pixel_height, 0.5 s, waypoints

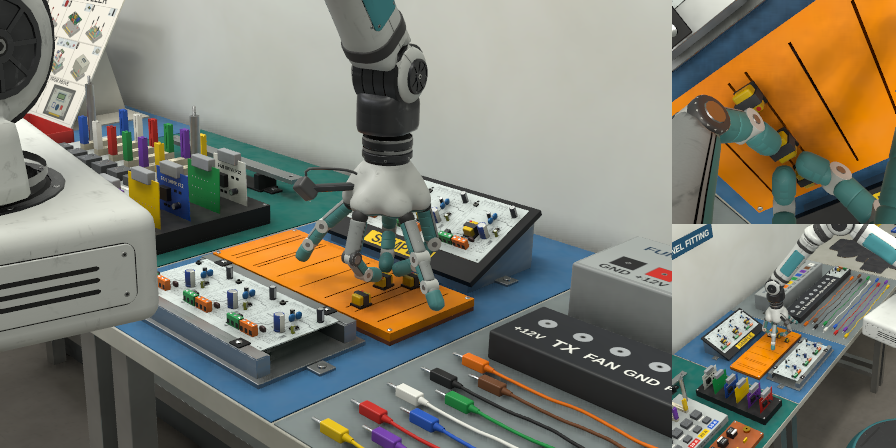R 63 462 1122, 0 100 0, 69 0 72, 18, tips 0 -17 133, 107 -34 134, 10 14 133, -10 14 132, -108 -35 133. Base. Camera 488, 0 33 94, 100 -1 0

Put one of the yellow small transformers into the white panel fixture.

R343252055500432501496t500502499i505498495m499498499r501498499l495498495 B500500500
